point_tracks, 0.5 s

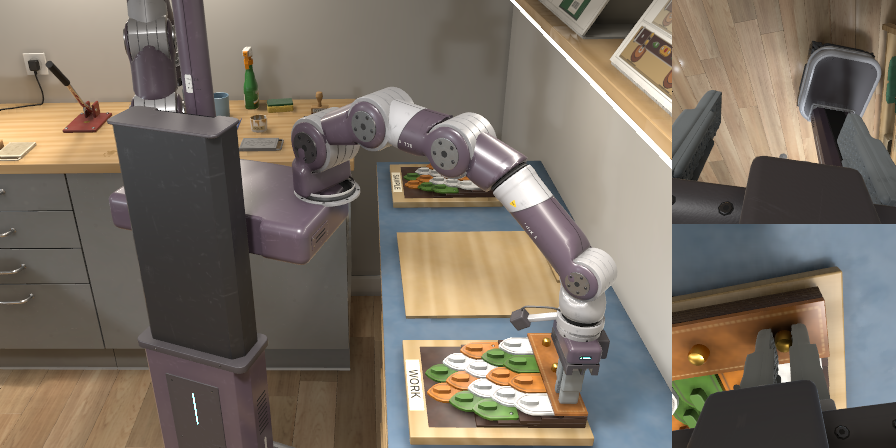R 373 270 1125, 2 88 48, -3 48 -88, 14. L -423 -296 1809, 3 88 48, 92 16 -35, 94. Base. Camera 849, -3 -88 -47
0: (576.8, 330.3, 1.068)
1: (563.2, 382.9, 1.140)
2: (568.6, 397.4, 1.110)
10: (165.6, 63.1, 1.751)
11: (190.8, 111.1, 1.788)
12: (154.0, 106.5, 1.829)
base: (0.000, 0.000, 0.000)

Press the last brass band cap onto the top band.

0: (576.7, 328.9, 1.066)
1: (562.0, 378.0, 1.146)
2: (570.0, 399.4, 1.102)
10: (165.3, 63.2, 1.752)
11: (190.6, 111.2, 1.789)
12: (153.7, 106.7, 1.829)
base: (0.000, 0.000, 0.001)
